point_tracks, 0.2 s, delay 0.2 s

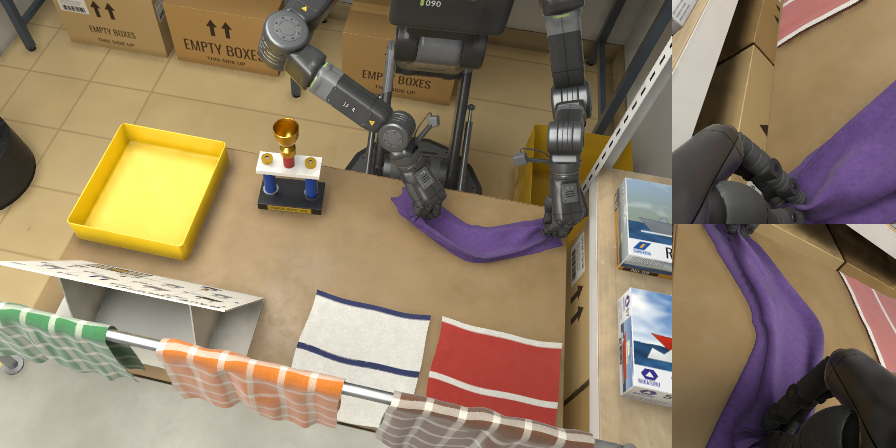R 208 -34 1390, -1 54 84, 68 63 -39, 0, tips 15 39 125, 25 50 126, 7 52 125, -10 43 56, -22 42 51. L 486 12 1365, -1 54 84, -19 -83 53, 0, tips 15 -38 126, 24 -50 125, 7 -51 126, -10 -43 56, -22 -42 51. Base. Camera 1173, 1 -54 -84
0: (432.1, 177.4, 1.288)
1: (421.2, 205.8, 1.394)
2: (427.5, 211.1, 1.386)
3: (0.015, 0.039, 0.125)
4: (0.025, 0.050, 0.126)
5: (0.007, 0.052, 0.125)
6: (-0.010, 0.043, 0.056)
7: (-0.022, 0.042, 0.051)
10: (565.4, 198.0, 1.264)
11: (546.0, 224.5, 1.370)
12: (549.3, 231.8, 1.360)
13: (0.015, -0.038, 0.126)
14: (0.024, -0.050, 0.125)
15: (0.007, -0.051, 0.126)
16: (-0.010, -0.043, 0.056)
17: (-0.022, -0.042, 0.051)
base: (0.000, 0.000, 0.000)

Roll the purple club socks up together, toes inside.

0: (431.8, 176.7, 1.296)
1: (421.0, 205.0, 1.401)
2: (427.3, 210.2, 1.393)
3: (0.019, 0.075, 0.107)
4: (0.018, 0.033, 0.118)
5: (0.005, 0.036, 0.116)
10: (564.1, 198.4, 1.269)
11: (544.9, 224.7, 1.375)
12: (548.2, 232.2, 1.364)
13: (0.019, -0.076, 0.107)
14: (0.019, -0.034, 0.118)
15: (0.004, -0.034, 0.116)
16: (-0.011, -0.042, 0.056)
